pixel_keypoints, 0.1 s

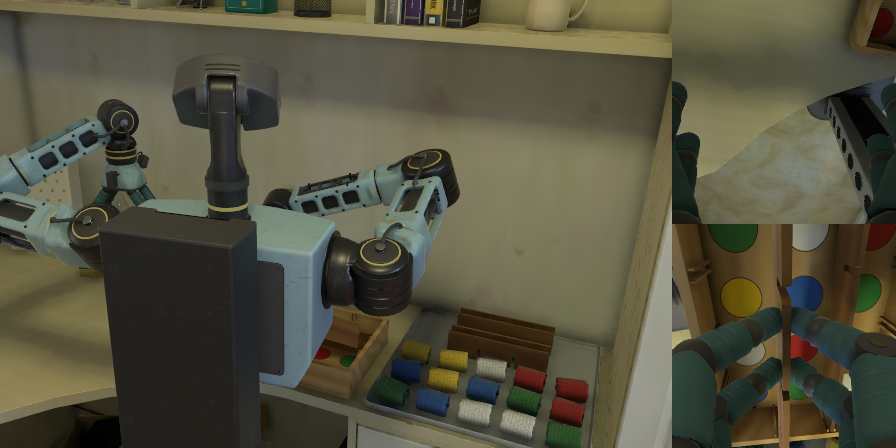R -117 167 1409, -2 89 46, 39 -42 82, 0, tips 19 -6 130, 19 8 130, -19 8 130, -19 -7 130. L -431 -1 1381, -3 93 37, 97 12 -23, 112, tips 19 66 131, 19 -66 131, -19 -66 131, -19 66 131. Base. Camera 808, 3 -93 -37

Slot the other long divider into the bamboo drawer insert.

R443549498442625500446618500t500522487i500463470m500465473r500534474 L287415500321504500265493500 B500500500
